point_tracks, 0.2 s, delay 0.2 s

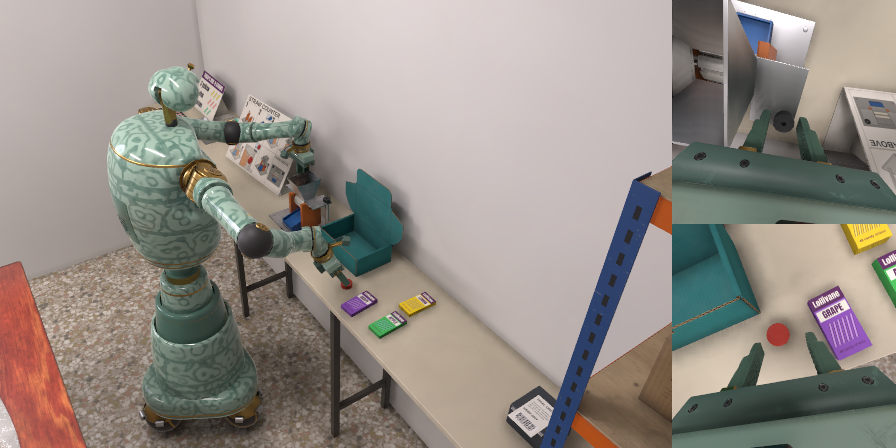R 18 170 1946, 45 60 67, 40 53 -75, 59. L -127 -179 2286, 1 82 58, -54 -48 69, 37. Base. Camera 1344, 0 -81 -59
0: (323.8, 254.4, 1.866)
1: (335.8, 267.8, 1.975)
2: (345.6, 282.3, 1.916)
10: (300.4, 148.7, 2.216)
11: (298.2, 173.3, 2.306)
12: (305.7, 179.6, 2.266)
base: (0.000, 0.000, 0.000)

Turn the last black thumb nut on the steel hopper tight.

0: (323.8, 254.4, 1.866)
1: (335.8, 267.8, 1.975)
2: (345.7, 282.2, 1.916)
10: (300.6, 148.6, 2.217)
11: (294.7, 176.0, 2.289)
12: (309.4, 176.7, 2.283)
